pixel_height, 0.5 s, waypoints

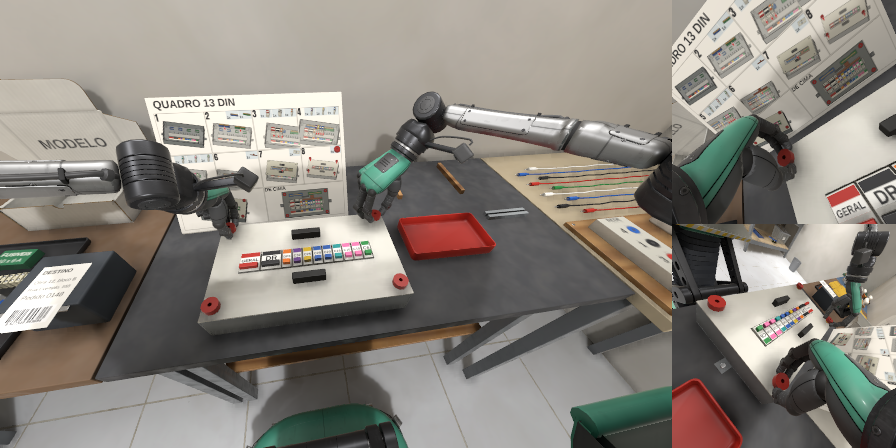R 98 347 373, 1 100 0, -88 1 -47, 19, tips 15 30 124, 23 64 124, 7 65 124, -10 42 56, -22 42 51. L -218 349 324, 0 100 -2, 17 -2 -99, 19, tips 16 -30 124, 24 -64 125, 6 -65 125, -10 -41 57, -22 -41 51. Base. Head -9 38. Camera 426, 1 72 70, 100 -2 0

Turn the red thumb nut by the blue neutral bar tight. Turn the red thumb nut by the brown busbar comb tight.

R374212078501606502485t501514496i499495499m500495498r500502499l500500500 L228226077500598499485t500486496i499506498m500507497r499499499l501501501 B500500500 E500500
